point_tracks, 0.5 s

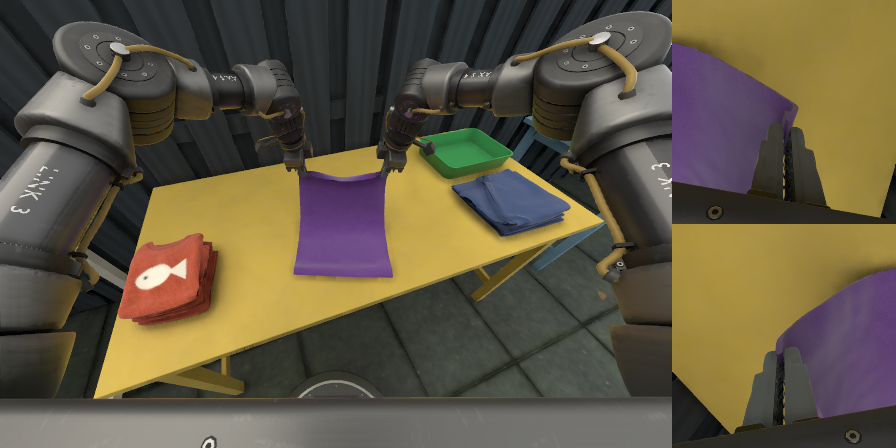R 153 -163 703, -7 39 92, -1 92 -39, 4. L -104 -166 706, 8 39 92, 2 -92 39, 4. Base. Camera 1419, 0 -65 -76
0: (395.8, 143.7, 0.593)
1: (383.3, 167.9, 0.708)
2: (383.9, 174.2, 0.698)
10: (292.4, 142.9, 0.596)
11: (302.4, 167.2, 0.710)
12: (301.8, 173.5, 0.701)
base: (0.000, 0.000, 0.000)

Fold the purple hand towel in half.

0: (395.3, 144.4, 0.598)
1: (383.0, 167.7, 0.713)
2: (383.4, 173.1, 0.706)
10: (292.5, 143.5, 0.600)
11: (302.4, 166.8, 0.716)
12: (301.9, 172.2, 0.708)
